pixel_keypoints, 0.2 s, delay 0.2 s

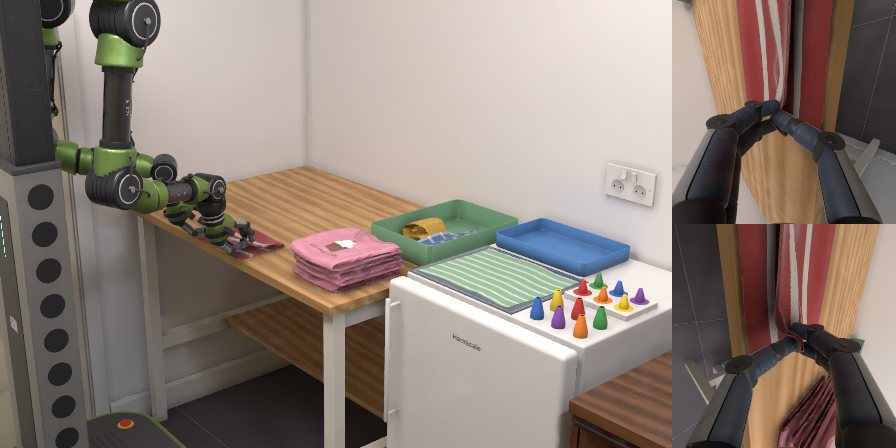R -256 60 2648, 49 41 77, 41 -89 22, 0, tips 0 7 140, 12 15 148, -12 23 145. L -367 15 2776, 68 48 56, -56 83 -4, 0, tips 0 -3 142, 12 -12 146, -12 -12 146. Base. Camera 956, 0 -94 -33

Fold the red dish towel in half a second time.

R382502499405535499409522499t500479505i500498498m500493502 L342474499t500515502i500500500m500500500
